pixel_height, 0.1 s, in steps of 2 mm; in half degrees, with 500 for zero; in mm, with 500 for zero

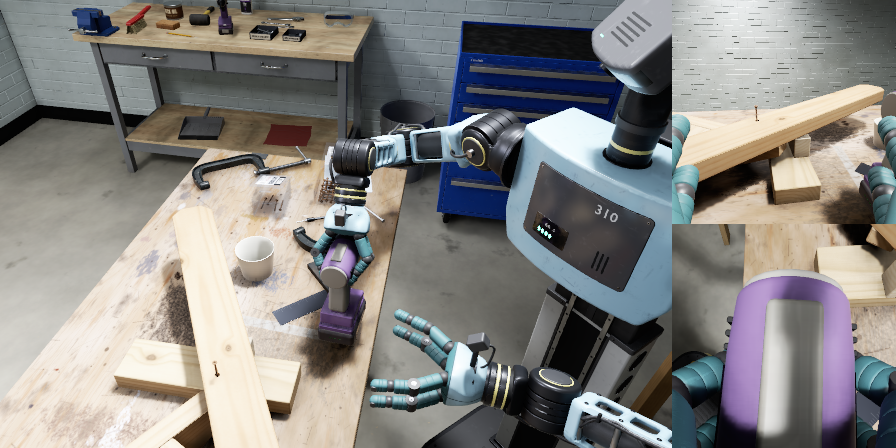R 8 665 693, -11 83 -55, -98 1 22, 32, tips 19 -21 130, 19 27 130, -19 23 131, -19 -22 130. L 80 613 467, -94 0 33, 33 0 94, 112, tips 19 66 131, 19 -66 131, -19 -66 131, -19 66 131. Camera 1734, 0 62 79, 100 0 0

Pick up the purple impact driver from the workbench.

R331261559482498502485t500520492i500469488m500468484r500526489 L391356560500500500500t500500500r500500500
